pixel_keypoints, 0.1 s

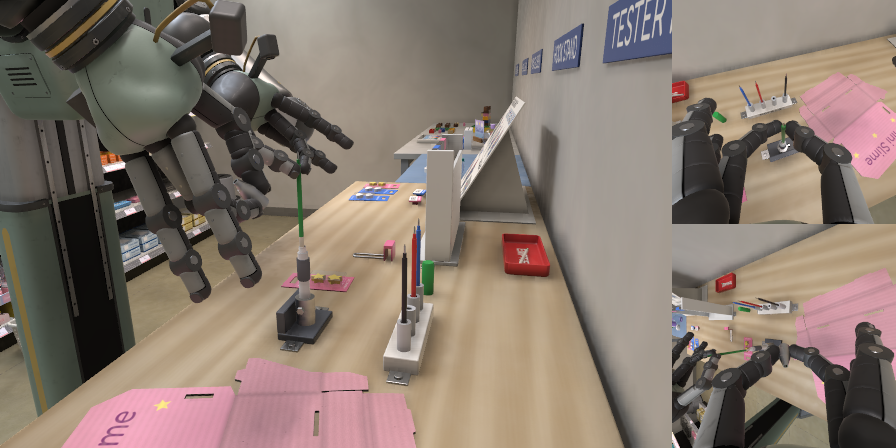R -70 -26 396, 53 60 60, -12 75 -65, 6, tips 0 -12 144, 23 85 143, 0 12 146, -23 87 141. L -50 -73 600, 63 73 -26, -62 27 -74, 1, tips 0 10 145, 23 -81 144, 0 -9 147, -23 -81 144. Camera 1134, -3 -96 -27

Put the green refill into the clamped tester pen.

R299277500416438495411464505t500520490i500500500m500472484r500500500 L403317502454415505463411500t500494498i500500500m500510496r500500500
